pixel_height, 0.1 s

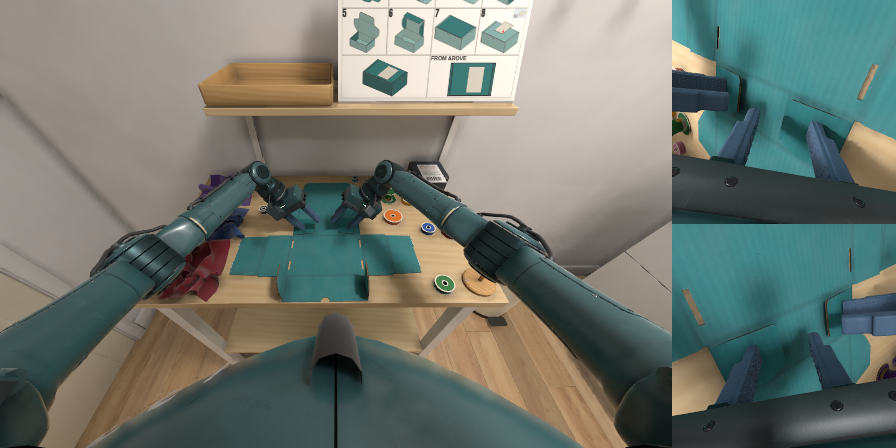R 20 492 490, -56 83 1, -83 -56 -2, 50. L -85 492 487, 57 82 1, -82 57 0, 50. Base. Head 0 46. Camera 528, 0 72 70, 100 0 0

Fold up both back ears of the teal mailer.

R342221039499500501501 L306221040500500500501 B500500500
